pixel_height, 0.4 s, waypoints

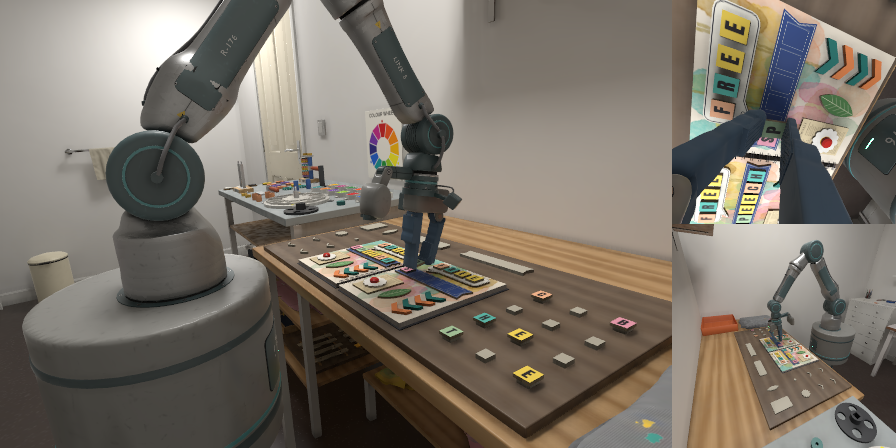R 134 259 725, -15 98 -8, -86 -17 -47, 24. Camera 319, -2 23 97, 100 7 0

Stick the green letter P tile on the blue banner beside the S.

R411267046501501499496
